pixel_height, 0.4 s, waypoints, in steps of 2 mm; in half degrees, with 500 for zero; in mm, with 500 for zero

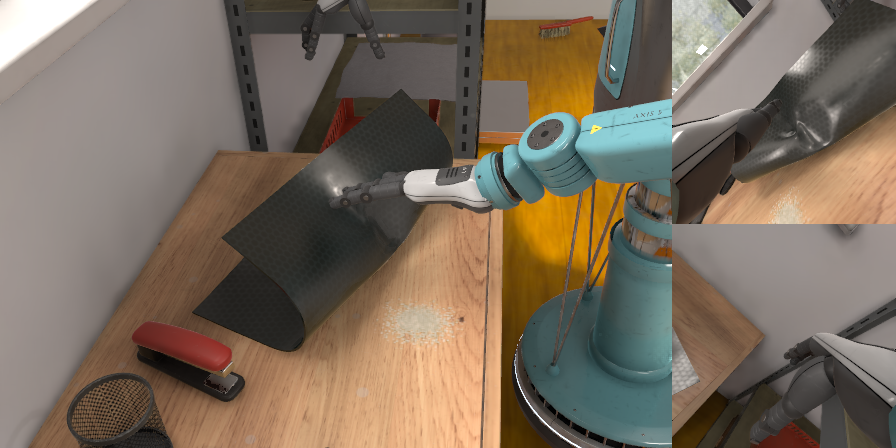R -22 449 1074, 0 100 0, -98 0 20, 96, tips 15 -12 123, 21 106 124, 4 106 125. L 54 539 680, -32 94 10, 90 33 -27, 30, tips 56 -104 74, 26 -144 97, 4 -153 102. Camera 1411, -5 60 80, 100 8 0

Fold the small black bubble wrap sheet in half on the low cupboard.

R343051481 L408237436499466500499i500500500m500500500
